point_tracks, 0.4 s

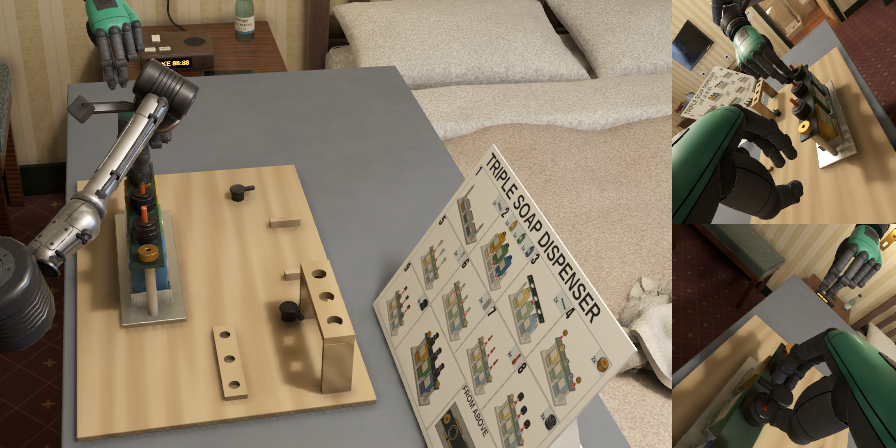R -281 -77 1365, -11 77 63, -37 -62 69, 17, tips 15 32 123, 23 62 125, 7 65 125, -10 43 56, -22 42 51. L -358 -236 1557, 14 93 35, -38 -28 88, 20, tips 15 -29 125, 24 -64 125, 6 -64 126, -10 -40 66, -21 -39 59. Base. Camera 902, 4 -82 -56
0: (134.7, 96.7, 1.289)
1: (139.8, 176.3, 1.352)
2: (133.8, 161.0, 1.378)
3: (0.015, 0.032, 0.123)
4: (0.023, 0.062, 0.125)
5: (0.007, 0.065, 0.125)
6: (-0.010, 0.043, 0.056)
7: (-0.022, 0.042, 0.051)
10: (97.0, 2.4, 1.515)
11: (111.7, 75.3, 1.575)
12: (116.1, 78.9, 1.539)
13: (0.015, -0.029, 0.125)
14: (0.024, -0.064, 0.125)
15: (0.006, -0.064, 0.126)
16: (-0.010, -0.040, 0.066)
17: (-0.021, -0.039, 0.059)
base: (0.000, 0.000, 0.000)

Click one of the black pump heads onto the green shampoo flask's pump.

0: (144.4, 102.8, 1.280)
1: (140.0, 174.2, 1.356)
2: (136.5, 163.5, 1.370)
3: (0.016, 0.045, 0.120)
4: (0.022, 0.056, 0.123)
5: (0.006, 0.058, 0.122)
6: (-0.011, 0.043, 0.056)
7: (-0.021, 0.041, 0.052)
10: (97.4, 2.6, 1.515)
11: (112.1, 75.5, 1.575)
12: (116.4, 79.1, 1.539)
17: (-0.022, -0.039, 0.059)
